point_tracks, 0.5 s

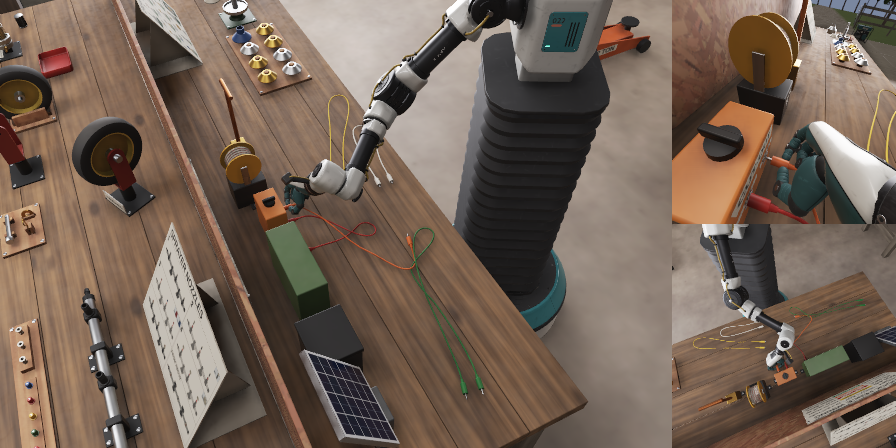R -134 -43 1692, -32 76 57, -36 -65 67, 2, tips 17 34 106, 19 57 108, 7 44 64, -10 43 57, -21 41 52. Base. Camera 1313, -5 -63 -78
0: (300.3, 174.5, 1.624)
1: (289.5, 210.5, 1.685)
2: (287.2, 205.7, 1.699)
3: (0.017, 0.034, 0.106)
4: (0.019, 0.057, 0.108)
5: (0.007, 0.044, 0.064)
6: (-0.010, 0.043, 0.057)
7: (-0.021, 0.041, 0.052)
base: (0.000, 0.000, 0.000)

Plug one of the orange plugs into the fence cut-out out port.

0: (298.3, 175.2, 1.622)
1: (287.5, 211.0, 1.683)
2: (285.3, 206.6, 1.696)
3: (0.020, 0.053, 0.095)
4: (0.023, 0.039, 0.096)
5: (0.007, 0.045, 0.064)
6: (-0.011, 0.043, 0.056)
